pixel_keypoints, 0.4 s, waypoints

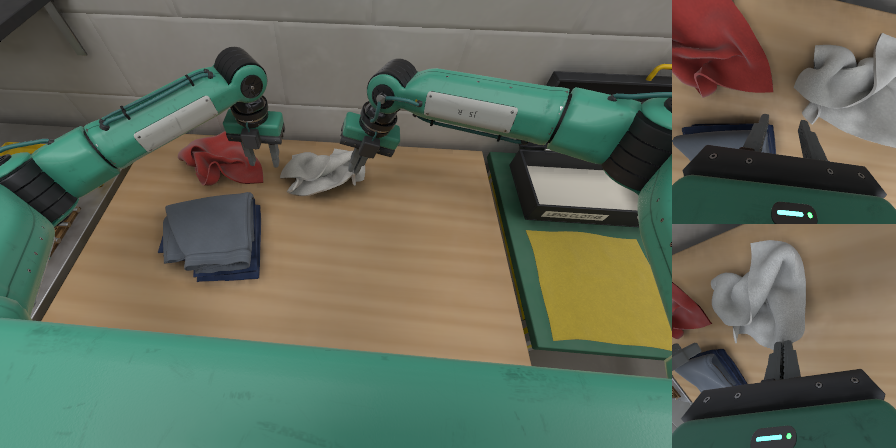R 43 -130 712, -26 50 82, 96 21 18, 2. L -165 -146 725, 0 53 85, 100 8 -5, 44. Base. Head 5 57. Camera 1438, 0 -54 -84

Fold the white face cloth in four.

R539354499516413500523415498 L417340500442406500415403500 B500500500
